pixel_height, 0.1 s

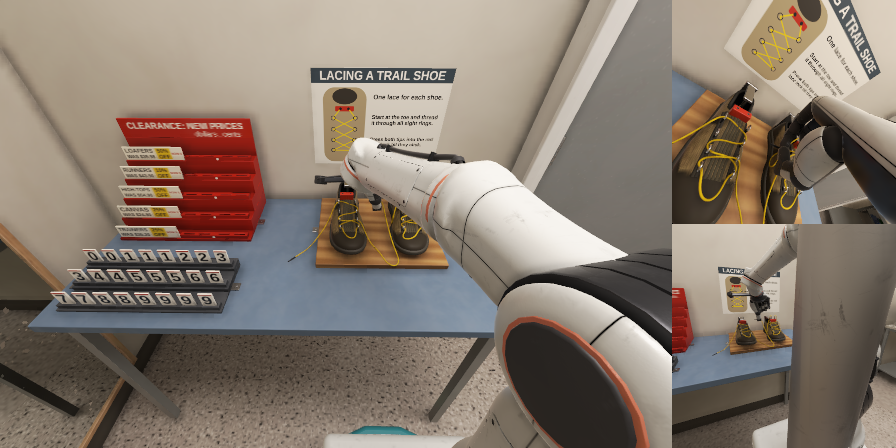R 125 436 643, 21 95 24, 24 -29 93, 0, tips 24 58 155, 27 75 157, 10 64 89, -14 61 80, -31 59 72. Base. Camera 587, 0 63 78, 100 0 0

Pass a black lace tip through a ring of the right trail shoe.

R367197160505494499500t503521488i504481488m500499500r500500500l501500500 B500500500
